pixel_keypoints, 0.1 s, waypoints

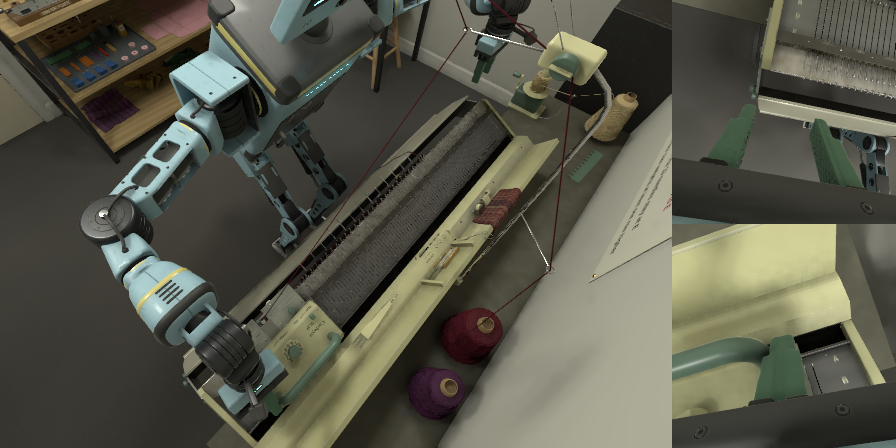R -121 361 701, 29 76 58, -73 57 -38, 0. L 431 -446 1053, 0 52 86, -67 64 -39, 52. Base. Camera 1673, 1 -49 -87

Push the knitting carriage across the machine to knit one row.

R439680541469718541460733539 L659216500637283500649266500 B500500500
